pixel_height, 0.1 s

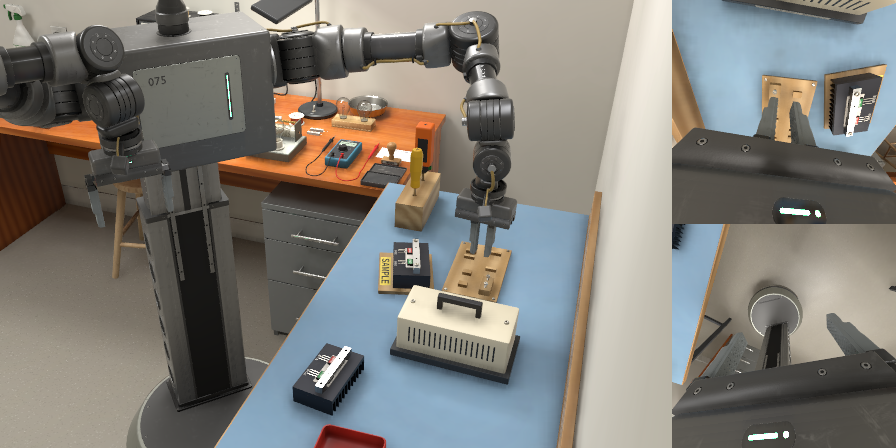R -364 633 1079, 0 100 0, -91 0 -42, 110. L 289 811 1217, -1 100 0, -89 -1 46, 18. Base. Camera 941, -1 52 85, 100 1 0

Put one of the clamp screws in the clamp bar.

R134211308 L487261088500500499500 B500500500
